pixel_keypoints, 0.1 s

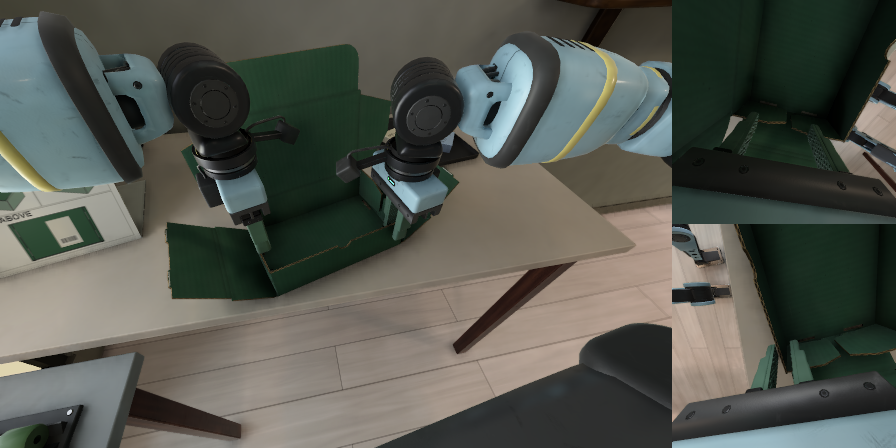R 99 4 439, 2 66 75, -40 -68 61, 18. L -128 5 413, 1 65 76, 46 67 -58, 70. Base. Head -17 48. Camera 391, 0 -67 -74

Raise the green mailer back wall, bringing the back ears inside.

R579369399569484419554461422 L398420523428543511413482518 B500500500 E500499
